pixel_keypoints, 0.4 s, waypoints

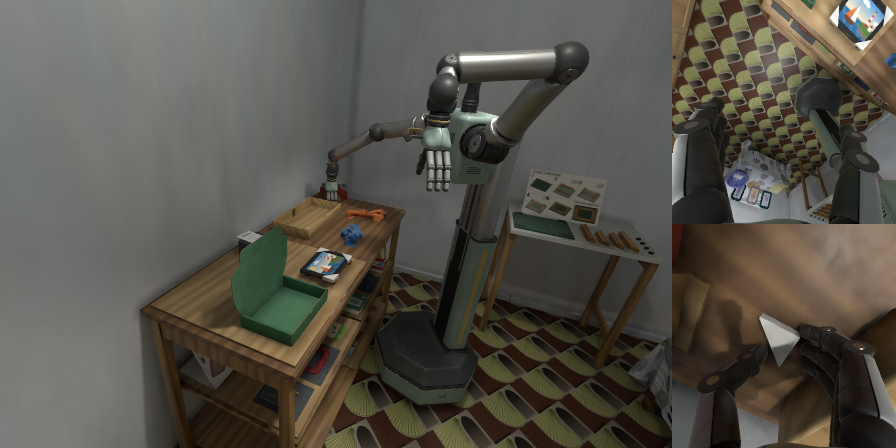R -40 -137 2085, -8 88 48, 25 48 -84, 38, tips 0 -29 145, 23 27 146, 0 27 147, -23 27 147. L 267 -135 959, -6 90 43, -11 -43 89, 126, tips 0 76 145, 23 -74 147, 0 -74 147, -23 -74 147. Base. Camera 798, 6 -90 -43

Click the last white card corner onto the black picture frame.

R494440500492464497494468504t500509500i500492500m500491500r500491500 B500500500
